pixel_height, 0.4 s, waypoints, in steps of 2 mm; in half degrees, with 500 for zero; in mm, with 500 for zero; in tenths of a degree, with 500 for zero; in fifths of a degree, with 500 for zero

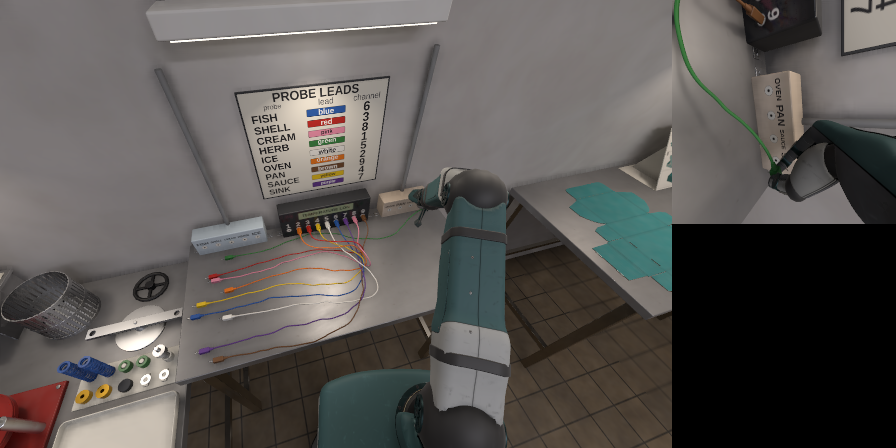R 344 727 743, 57 78 25, -49 8 87, 0, tips 16 36 124, 16 58 126, 7 44 63. Base. Head 0 48. Camera 1661, 0 74 67, 100 0 0

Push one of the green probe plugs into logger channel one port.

R410201495492480492500t504532485i507466482m500501500 B500500500 E500499
